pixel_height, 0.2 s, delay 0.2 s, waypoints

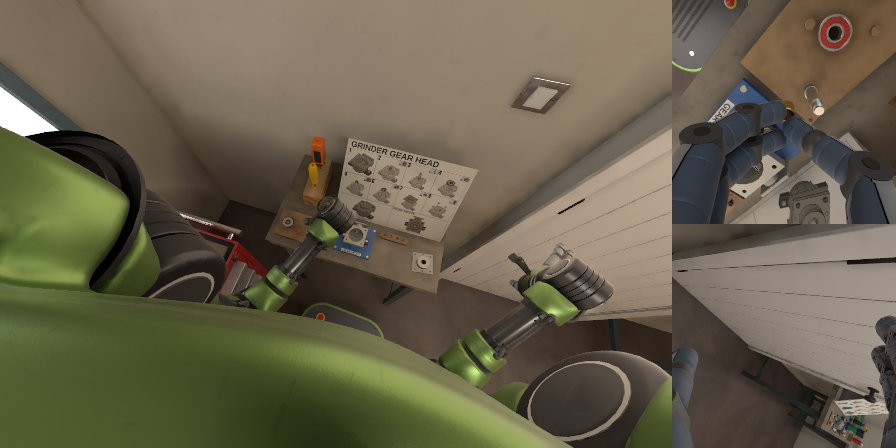R 544 676 172, 60 64 48, 50 -77 41, 126, tips 0 -75 146, 12 74 147, -12 74 147. L -21 817 354, 0 100 0, -35 0 94, 0, tips 0 8 145, 12 -7 147, -12 -5 146. Base. Head 20 66. Camera 918, 0 91 41, 100 0 0

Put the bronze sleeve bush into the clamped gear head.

R537267242500500500500i500500500m500500500 L354228097500527500500t500499501i500502500m500500500 B500500500
